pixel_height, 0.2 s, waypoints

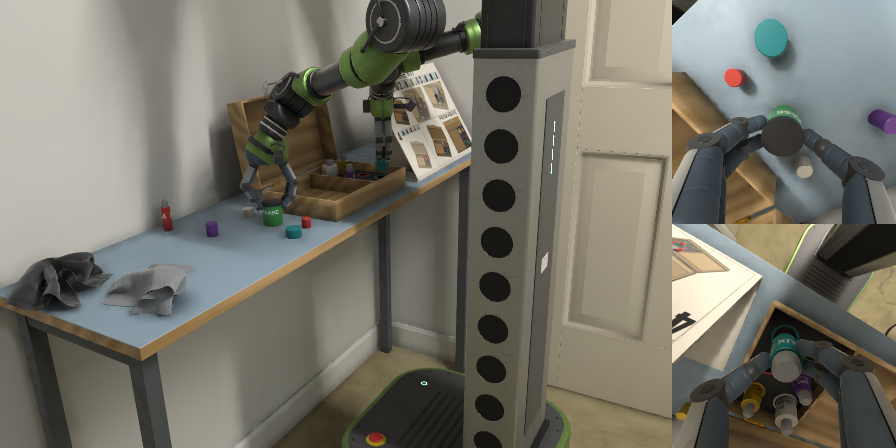R 103 352 1542, 0 100 -1, 1 -1 -100, 26, tips 0 -21 145, 12 21 147, -12 21 146. L -158 393 1284, 0 100 0, -95 0 -32, 36, tips 0 27 145, 12 -26 146, -12 -26 147. Base. Camera 443, -1 33 94, 100 4 0

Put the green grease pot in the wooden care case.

R382154084499500500485t500512496i500489497m500491497 L270201050500500500485t500488497i500511497m500510498 B500500500
